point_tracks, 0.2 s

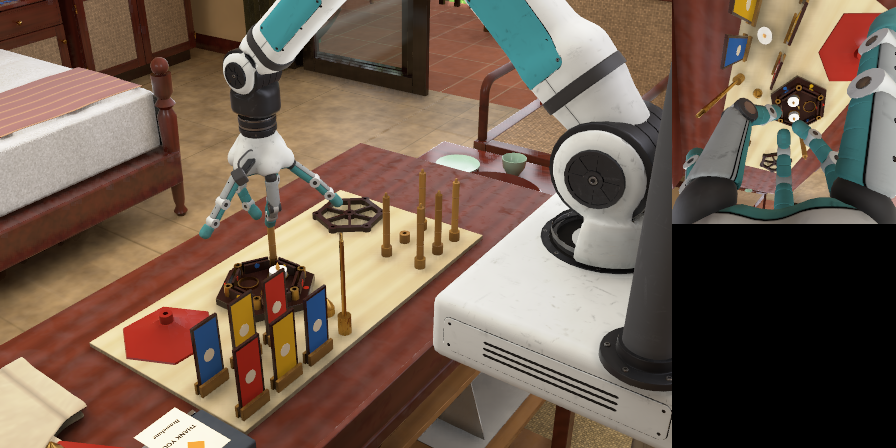R -115 -16 1353, 4 86 50, -38 -45 81, 21, tips 0 -19 146, 111 -36 131, 11 15 147, -11 15 146, -112 -36 129. Base. Camera 875, -4 -87 -49
0: (259.0, 146.9, 1.292)
1: (269.2, 218.7, 1.336)
2: (261.3, 207.6, 1.369)
3: (0.000, -0.019, 0.146)
4: (0.111, -0.036, 0.131)
5: (0.011, 0.015, 0.147)
6: (-0.011, 0.015, 0.146)
7: (-0.112, -0.036, 0.129)
base: (0.000, 0.000, 0.000)

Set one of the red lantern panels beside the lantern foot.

0: (259.3, 151.8, 1.287)
1: (271.3, 223.5, 1.330)
2: (259.6, 213.2, 1.362)
4: (0.114, -0.037, 0.128)
5: (0.011, 0.016, 0.147)
6: (-0.011, 0.015, 0.147)
7: (-0.113, -0.036, 0.129)
